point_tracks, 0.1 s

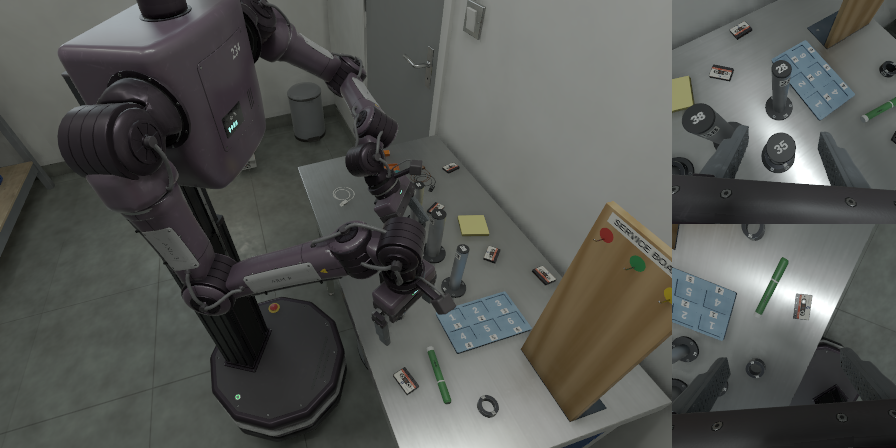R 133 175 721, 17 69 70, -74 56 -38, 110. L 190 11 880, 62 70 36, -40 68 -62, 69. Base. Camera 843, -7 -70 -71
0: (402.8, 278.2, 0.637)
1: (427.8, 293.9, 0.746)
2: (381.9, 339.0, 0.697)
10: (387.9, 189.6, 0.837)
11: (412.0, 241.3, 0.853)
12: (422.5, 214.8, 0.908)
base: (0.000, 0.000, 0.000)

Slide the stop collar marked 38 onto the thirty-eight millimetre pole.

0: (402.9, 278.1, 0.637)
1: (427.9, 293.8, 0.746)
2: (381.9, 338.9, 0.697)
10: (387.8, 200.9, 0.863)
11: (411.3, 250.9, 0.878)
12: (421.6, 224.6, 0.933)
